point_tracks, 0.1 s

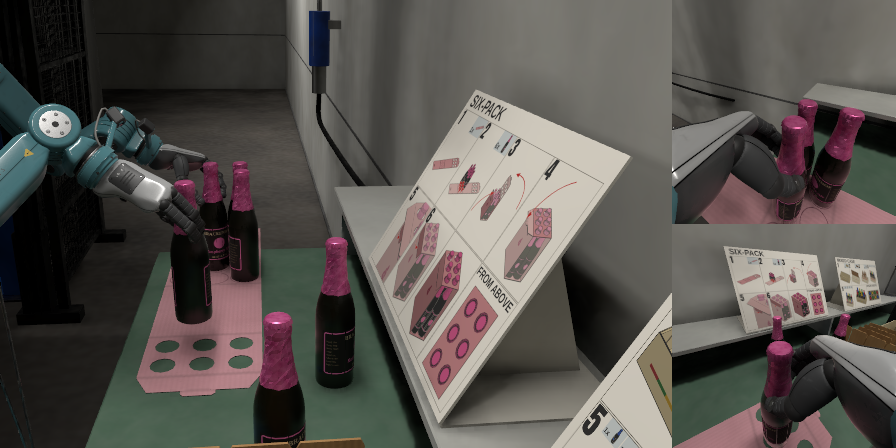R -224 3 981, 41 58 70, 74 23 -63, 34, tips 15 22 124, 20 70 125, 4 73 125. L -255 -56 1325, 53 83 -14, -60 26 -76, 40, tips 15 -19 124, 21 -73 126, 4 -76 126. Base. Camera 540, 2 -94 -33
0: (134.9, 174.2, 0.897)
1: (174.3, 221.1, 0.998)
2: (196.0, 229.6, 0.964)
3: (0.015, 0.022, 0.124)
4: (0.020, 0.070, 0.125)
5: (0.004, 0.073, 0.125)
10: (179.3, 146.8, 1.342)
11: (197.8, 198.8, 1.302)
12: (219.9, 192.1, 1.348)
13: (0.015, -0.019, 0.124)
14: (0.021, -0.073, 0.126)
15: (0.004, -0.076, 0.126)
base: (0.000, 0.000, 0.000)

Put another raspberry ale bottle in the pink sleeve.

0: (134.2, 173.0, 0.896)
1: (176.7, 221.1, 0.992)
2: (192.5, 227.2, 0.967)
3: (0.019, 0.051, 0.115)
4: (0.020, 0.053, 0.120)
5: (0.005, 0.063, 0.122)
10: (179.1, 146.9, 1.342)
11: (195.8, 199.4, 1.299)
12: (221.4, 191.7, 1.352)
13: (0.015, -0.015, 0.124)
14: (0.021, -0.079, 0.126)
15: (0.004, -0.080, 0.126)
